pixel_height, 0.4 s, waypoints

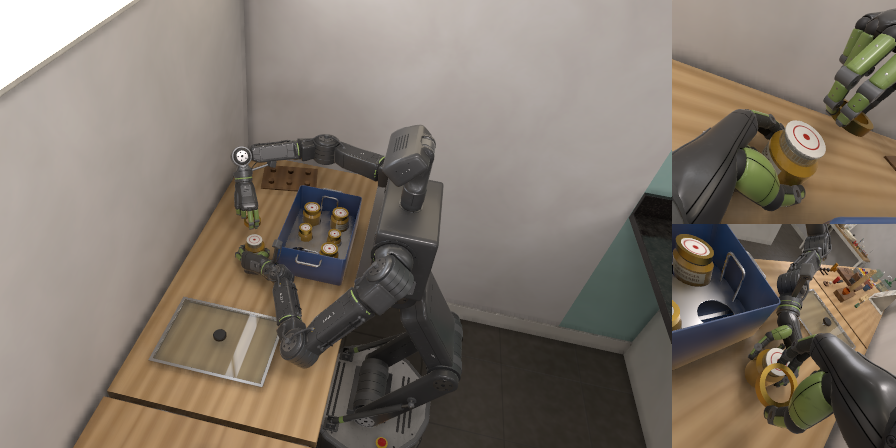R -187 1215 1314, 1 100 0, 26 0 -96, 51, tips 15 13 124, 24 80 125, 6 79 125, -10 42 56, -22 41 51. L -171 1307 1257, -1 44 90, 100 0 1, 61, tips 15 -9 124, 24 -85 125, 6 -86 125, -10 -42 56, -22 -42 51. Base. Camera 1348, 6 68 73, 100 -9 0

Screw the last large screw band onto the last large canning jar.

R253227142500446500485t504531493i498482497m500485496r500501500l501500500 L254249041500500500485t502468494i499517498m500516497r500500501l501500500 B500500500
